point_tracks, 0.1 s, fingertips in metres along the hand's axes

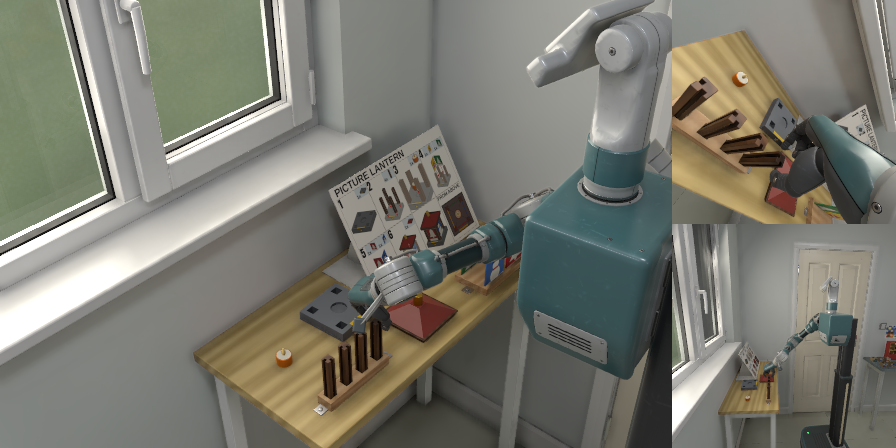R 80 195 1591, 27 63 73, -72 -37 59, 21, tips 15 21 124, 15 72 125, 6 43 75, -10 40 66, -21 39 59. Base. Camera 1192, -5 -82 -57
0: (359.3, 285.5, 1.503)
1: (381.9, 323.5, 1.579)
2: (366.6, 314.6, 1.603)
3 thumb: (0.015, 0.021, 0.124)
4 index: (0.015, 0.072, 0.125)
5 middle: (0.006, 0.043, 0.075)
6 ring: (-0.010, 0.040, 0.066)
7 little: (-0.021, 0.039, 0.059)
base: (0.000, 0.000, 0.000)

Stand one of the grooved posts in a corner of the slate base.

0: (359.6, 289.3, 1.507)
1: (382.1, 327.0, 1.583)
2: (366.7, 317.9, 1.607)
5 middle: (0.007, 0.043, 0.074)
7 little: (-0.020, 0.039, 0.060)
